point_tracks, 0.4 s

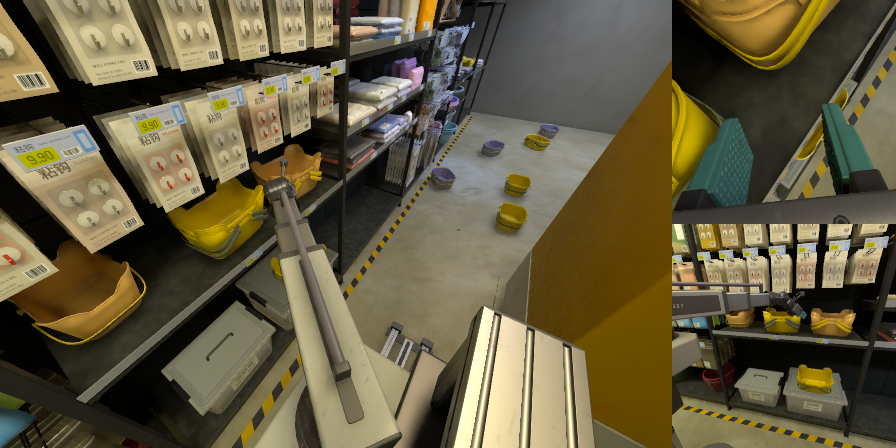R -197 -113 947, -12 -4 99, 99 -10 12, 52. Base. Head -57 41. Camera 1631, 0 -76 -65
0: (279.9, 190.2, 0.828)
1: (273.4, 194.0, 0.943)
2: (292.5, 192.4, 0.951)
base: (0.000, 0.000, 0.000)
head: (-1.001, 0.712)

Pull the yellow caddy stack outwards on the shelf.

0: (267.6, 182.7, 0.844)
1: (255.6, 183.8, 0.945)
2: (274.5, 180.1, 0.965)
